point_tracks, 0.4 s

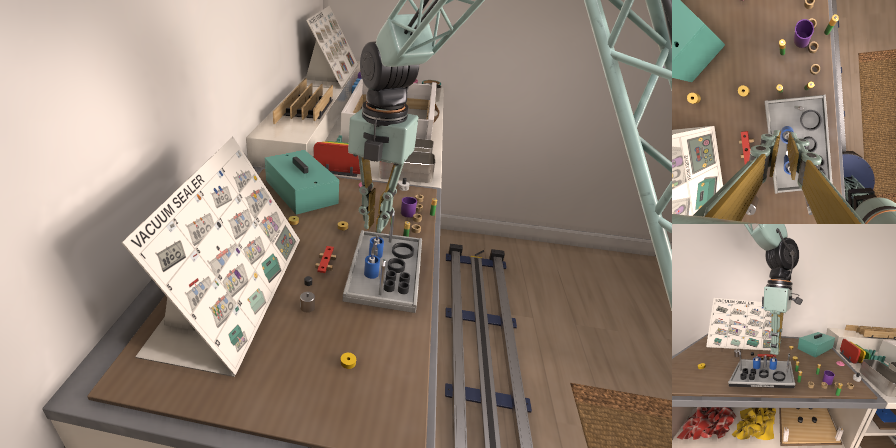R 89 -12 1021, -3 84 55, 90 25 -35, 16. Base. Camera 674, 2 -84 -55
0: (378.8, 170.0, 0.955)
1: (367.2, 215.9, 1.027)
2: (382.1, 219.9, 1.015)
base: (0.000, 0.000, 0.000)

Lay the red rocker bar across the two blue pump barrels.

0: (337.7, 178.5, 0.950)
1: (326.5, 224.3, 1.021)
2: (346.1, 227.8, 1.010)
